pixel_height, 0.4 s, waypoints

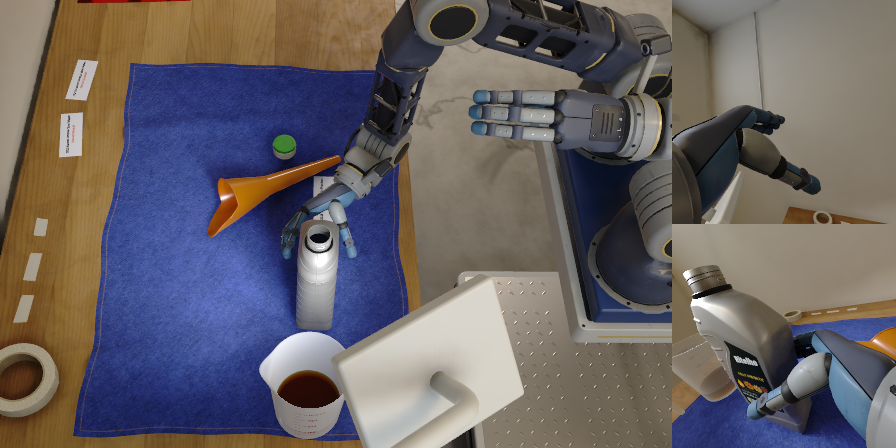R 31 1139 698, 2 40 -91, -100 -3 -3, 81, tips 13 -11 103, 18 91 103, 3 90 105, -10 90 102. L 196 619 556, -83 39 39, 55 64 54, 81, tips 13 11 103, 18 -88 105, 4 -90 105, -11 -90 102. Camera 1250, 4 83 55, 100 -5 0

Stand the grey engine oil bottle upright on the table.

R319211144500500500499t500501501i500498501m500500500r500500500 L500104631t500500500i500499500m500499500r500501500
